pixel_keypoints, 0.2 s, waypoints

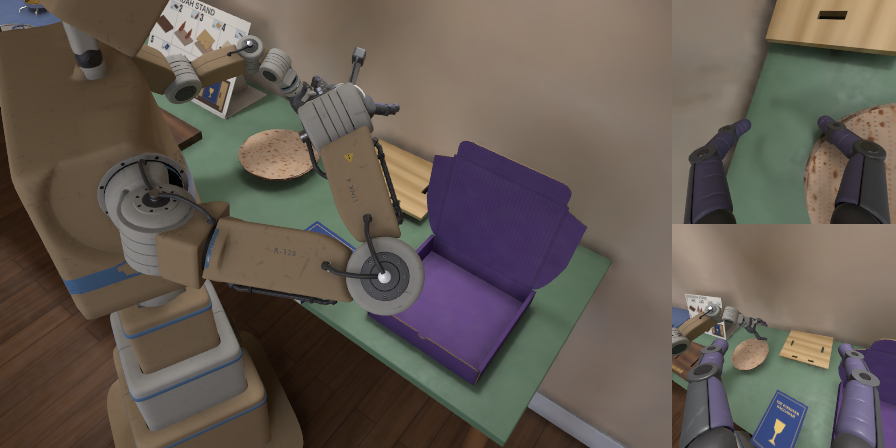R 35 -230 950, 16 -35 92, 94 34 -3, 126, tips 0 -74 146, 0 74 147. L -37 -290 1544, 50 49 71, -27 87 -41, 79, tips 0 48 146, 0 -47 147. Base. Camera 1771, 2 -70 -72

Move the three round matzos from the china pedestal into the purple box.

R509320500480286500557326500 L428314470453364479462335461t500483500i500520500 B500501500
